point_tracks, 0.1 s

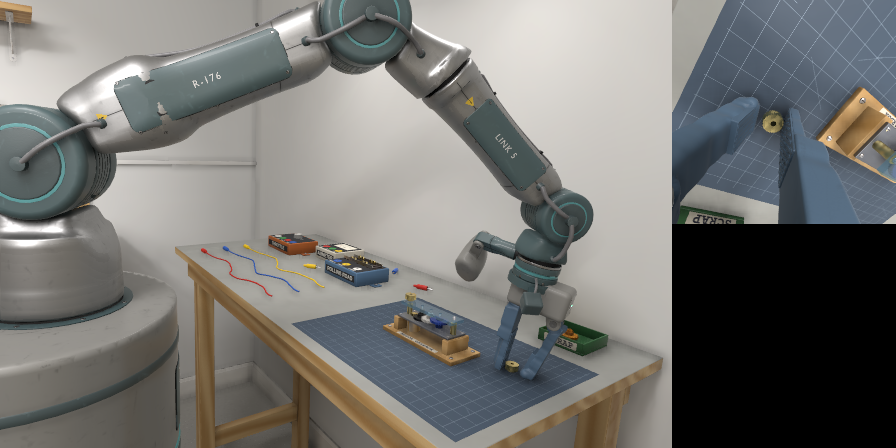R 269 217 733, -18 94 28, -77 -32 56, 26. Base. Camera 344, 4 -98 -17
0: (527.4, 291.9, 0.699)
1: (519.1, 367.2, 0.720)
2: (490.6, 353.1, 0.746)
base: (0.000, 0.000, 0.000)

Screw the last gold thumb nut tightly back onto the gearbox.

0: (527.3, 292.0, 0.699)
1: (510.8, 363.2, 0.727)
2: (498.3, 357.1, 0.739)
